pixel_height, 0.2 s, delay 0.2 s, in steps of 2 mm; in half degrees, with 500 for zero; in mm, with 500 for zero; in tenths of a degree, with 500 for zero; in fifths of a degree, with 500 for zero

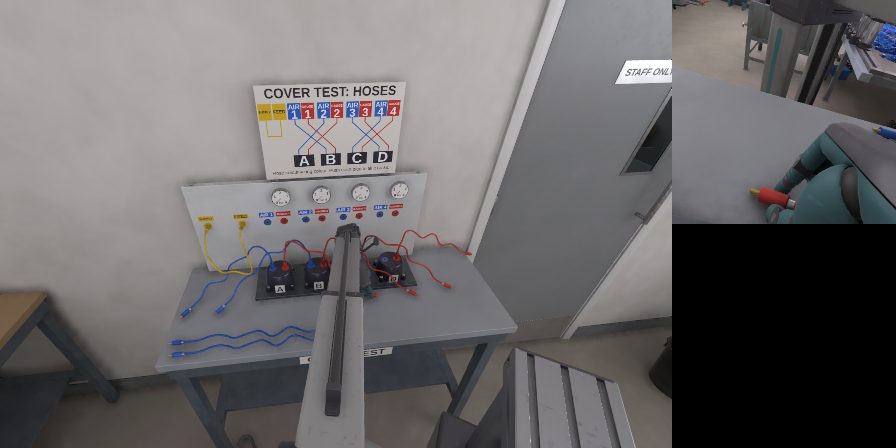R 124 827 742, 38 93 6, -7 9 -99, 0, tips 14 39 122, 16 63 122, 7 33 70, -8 28 65, -18 30 61. Base. Head -64 35. Camera 1696, 0 58 82, 100 0 0

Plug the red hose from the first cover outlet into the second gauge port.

R370288443t502515494i502486496m500500500r499500497l502501502 B500500500
